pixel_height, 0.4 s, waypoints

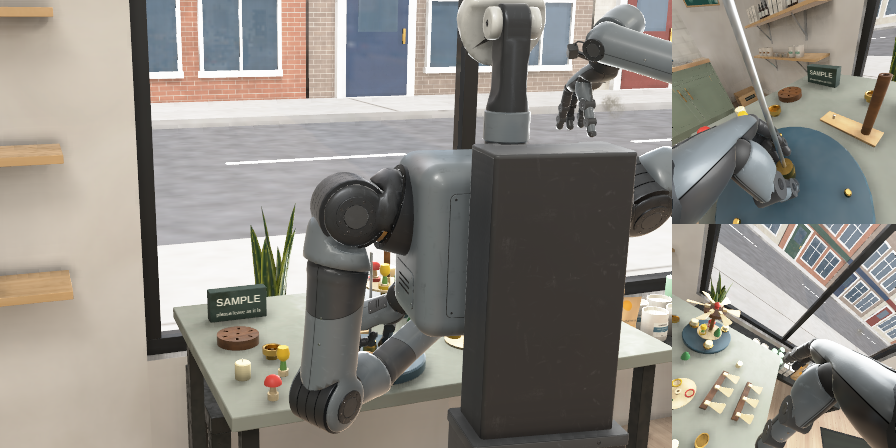R 484 217 1698, 0 100 0, -17 0 99, 96, tips 17 -13 122, 29 106 123, 6 107 125, -18 107 121. L 68 624 1562, 2 91 42, 100 -1 -3, 33, tips 17 -22 123, 26 -71 124, 6 -72 124, -13 -40 66. Base. Camera 670, 0 24 97, 100 -1 0

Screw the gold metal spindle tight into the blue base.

R577125454500500500500t500500500 L367341047500496501501t500500500i500500500m500500500r500500500 B500500500
